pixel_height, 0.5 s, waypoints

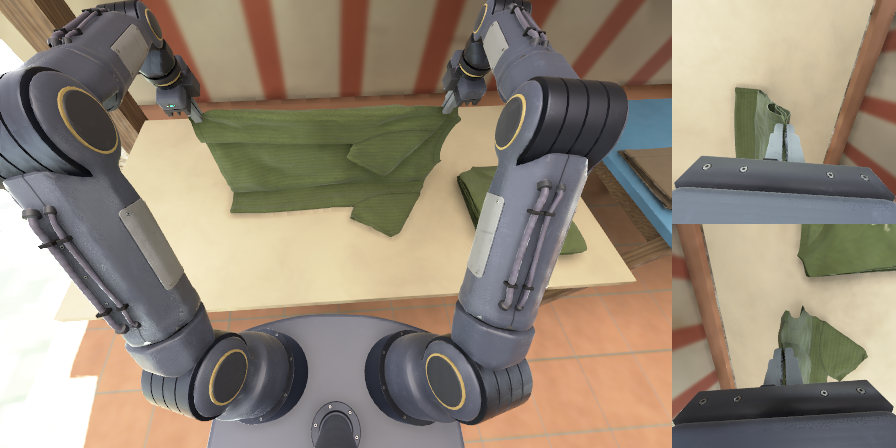R 288 436 616, -2 96 29, 12 29 -95, 4. L -339 423 565, -2 95 30, -11 -30 95, 4. Base. Camera 732, 0 86 52, 100 0 0

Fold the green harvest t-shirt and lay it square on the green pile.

R441109270503500500499 L201116286503500500501 B500500500
